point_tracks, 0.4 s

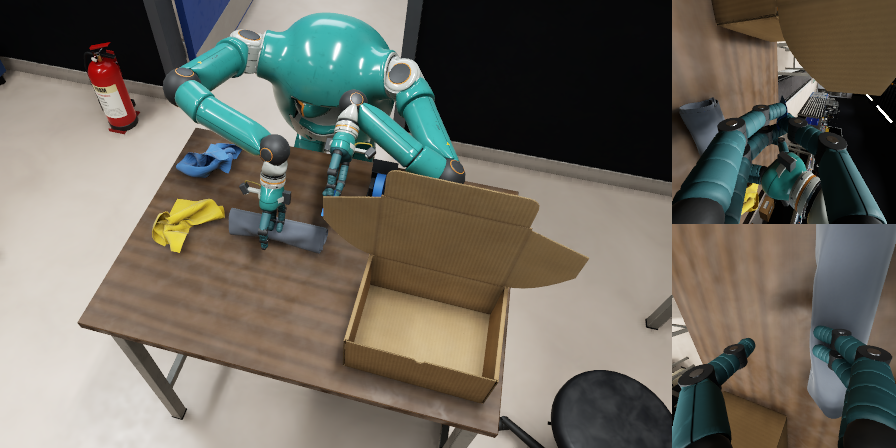R -166 27 1362, -11 84 54, 23 -51 83, 65, tips 0 -41 146, 12 40 147, -12 40 146. L -12 -77 1292, -24 94 -23, -14 -27 -95, 0, tips 0 2 145, 12 -6 147, -12 -2 146. Base. Camera 1184, 1 -60 -80
0: (271.2, 192.3, 1.298)
1: (263.4, 242.6, 1.327)
2: (274.5, 225.1, 1.397)
3: (0.000, -0.041, 0.146)
4: (0.012, 0.040, 0.147)
5: (-0.012, 0.040, 0.146)
10: (341.7, 145.1, 1.320)
11: (329.2, 189.4, 1.282)
12: (330.5, 192.1, 1.301)
13: (0.000, 0.002, 0.145)
14: (0.012, -0.006, 0.147)
15: (-0.012, -0.002, 0.146)
base: (0.000, 0.000, 0.000)

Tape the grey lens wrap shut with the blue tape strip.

0: (270.4, 194.5, 1.297)
1: (262.5, 244.9, 1.325)
2: (273.8, 227.2, 1.397)
3: (0.000, -0.042, 0.146)
4: (0.012, 0.041, 0.147)
5: (-0.012, 0.041, 0.147)
10: (341.7, 145.0, 1.319)
11: (329.2, 189.3, 1.282)
12: (330.5, 192.1, 1.301)
13: (0.000, -0.012, 0.138)
14: (0.012, 0.007, 0.142)
15: (-0.012, 0.007, 0.142)
